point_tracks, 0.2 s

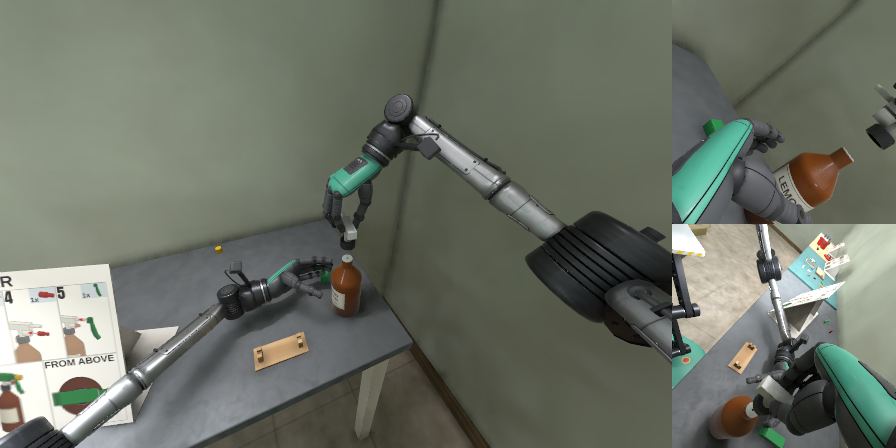R 25 1 474, -1 83 56, -93 20 -32, 13, tips 16 32 124, 18 61 126, 4 59 125, -12 58 121, -28 57 109. L -33 134 585, 98 11 -17, -20 56 -80, 93, tips 15 7 124, 21 -100 125, 4 -101 125, -12 -101 122, -28 -100 105. Base. Camera 1413, 0 -82 -58
0: (350.2, 167.1, 0.407)
1: (354.5, 222.0, 0.479)
2: (340.1, 225.2, 0.469)
3: (0.016, 0.032, 0.124)
4: (0.018, 0.061, 0.126)
5: (0.004, 0.059, 0.125)
6: (-0.012, 0.058, 0.121)
7: (-0.028, 0.057, 0.109)
10: (277.5, 268.9, 0.605)
11: (316.0, 293.7, 0.540)
12: (327.0, 260.4, 0.630)
13: (0.015, 0.007, 0.124)
14: (0.021, -0.100, 0.125)
15: (0.004, -0.101, 0.125)
16: (-0.012, -0.101, 0.122)
17: (-0.028, -0.100, 0.105)
base: (0.000, 0.000, 0.000)

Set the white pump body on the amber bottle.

0: (350.2, 167.0, 0.407)
1: (351.8, 222.6, 0.477)
2: (342.9, 224.5, 0.471)
3: (0.020, 0.067, 0.108)
4: (0.020, 0.037, 0.115)
5: (0.005, 0.051, 0.121)
6: (-0.012, 0.054, 0.119)
10: (285.8, 270.2, 0.600)
11: (325.7, 295.5, 0.535)
12: (335.4, 261.6, 0.625)
14: (0.021, -0.101, 0.125)
16: (-0.012, -0.102, 0.121)
